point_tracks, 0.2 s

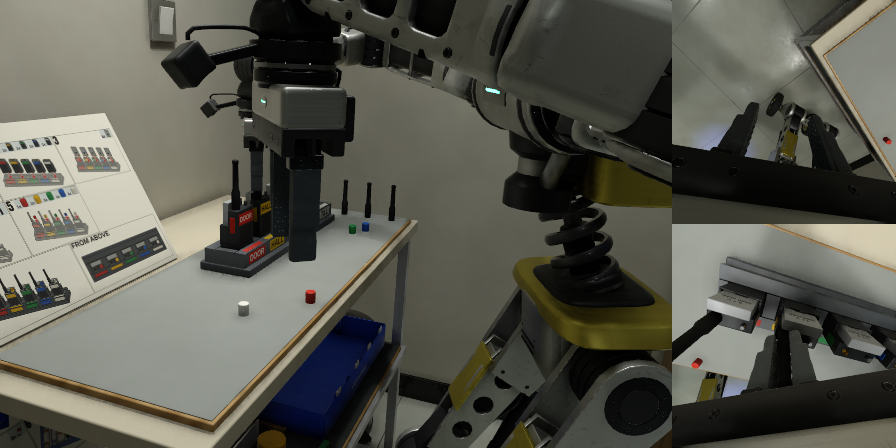R -146 -75 1039, -4 96 28, -16 -28 95, 14. L -36 8 468, -4 96 28, -32 -28 91, 54. Base. Camera 1180, 4 -96 -28
0: (255.5, 116.0, 1.005)
1: (255.9, 184.1, 1.023)
2: (255.5, 180.2, 1.055)
10: (294.2, 83.0, 0.434)
11: (280.9, 219.8, 0.501)
12: (303.1, 246.5, 0.434)
base: (0.000, 0.000, 0.000)

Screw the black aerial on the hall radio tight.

0: (256.0, 116.0, 1.006)
1: (251.8, 183.5, 1.027)
2: (259.4, 180.6, 1.053)
10: (294.2, 83.6, 0.434)
11: (281.0, 220.3, 0.501)
12: (303.3, 247.1, 0.434)
